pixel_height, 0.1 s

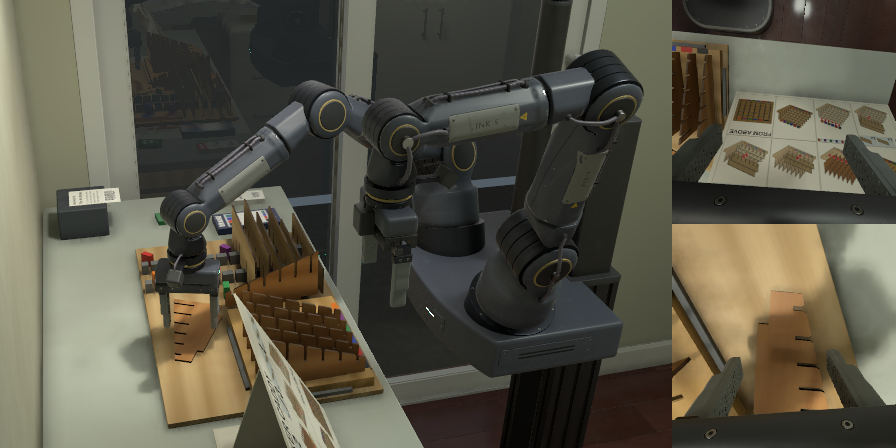R -237 922 1333, 0 100 0, -100 0 0, 76. L 91 641 1052, 0 100 0, 29 0 -96, 110. Base. Camera 987, 2 47 88, 100 -4 0

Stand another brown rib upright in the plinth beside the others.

R191330041500500500500 L382274346 B500500500
